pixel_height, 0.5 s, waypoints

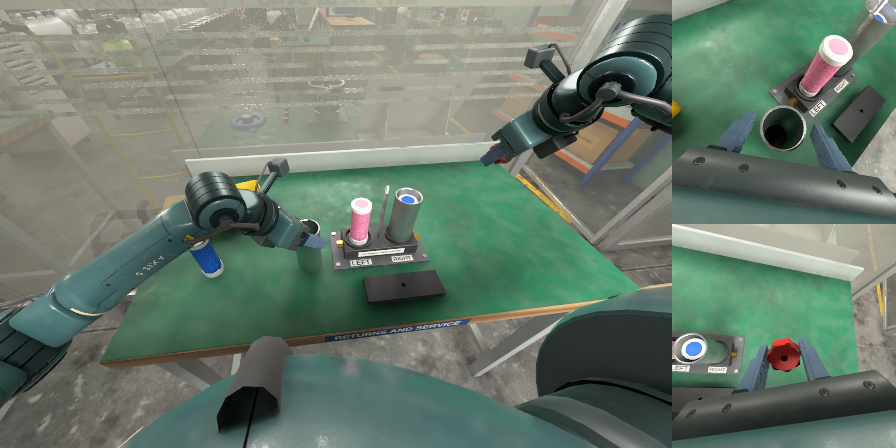R 307 223 413, 4 80 60, 89 -31 35, 41. L -60 359 340, 46 76 46, 70 0 -71, 77. Base. Head -14 45. Camera 471, 0 70 71, 100 0 0

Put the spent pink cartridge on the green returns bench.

R499152249500500500488 L338199180492498508492
